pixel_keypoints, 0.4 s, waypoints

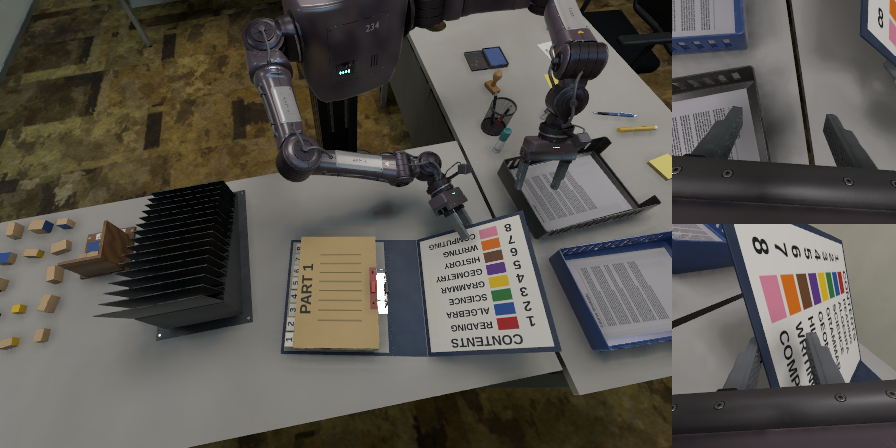R 347 22 840, 48 86 -17, -67 24 -70, 42. L 518 -102 824, 3 84 54, -100 0 6, 80. Base. Camera 1616, -5 -45 -89

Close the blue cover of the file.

R602443473627502463614509483 L714371500679440500718439500
